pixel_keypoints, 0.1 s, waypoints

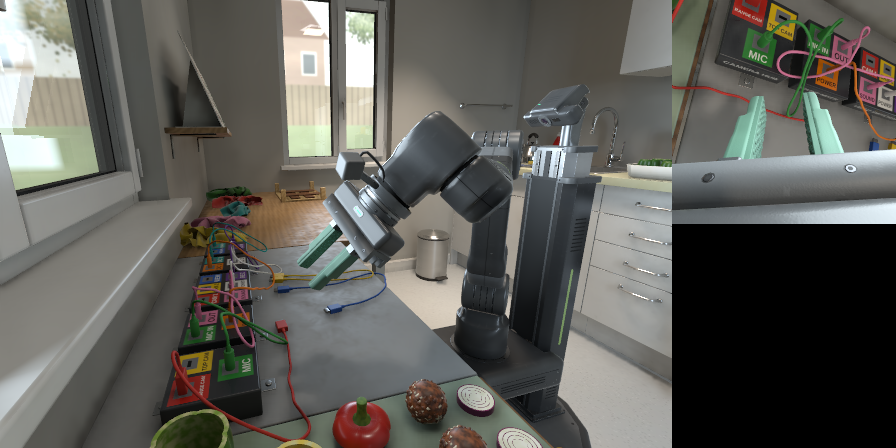R -31 65 456, -69 69 24, -46 -66 59, 30. Base. Camera 1103, -2 -97 -25

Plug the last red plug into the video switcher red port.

R548476524502572600481533554 B500500500
